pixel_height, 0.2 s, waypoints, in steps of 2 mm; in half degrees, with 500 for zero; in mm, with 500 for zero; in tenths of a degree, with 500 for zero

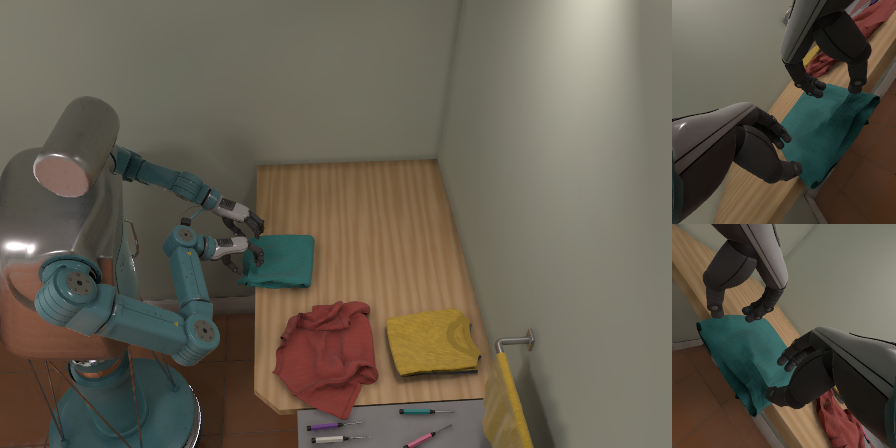R -218 1395 1233, 35 94 3, 87 -34 36, 37, tips 15 21 124, 21 73 125, 4 73 125. L -224 1395 1352, 35 94 2, -91 34 23, 33, tips 15 -23 125, 21 -71 125, 4 -71 126. Base. Camera 2220, 1 71 71, 100 -2 0

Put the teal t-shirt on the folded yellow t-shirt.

R245264414500500493506t501498500i500502500m500501500 L247233414500500493505t500501500i500499500m500499500 B500500500
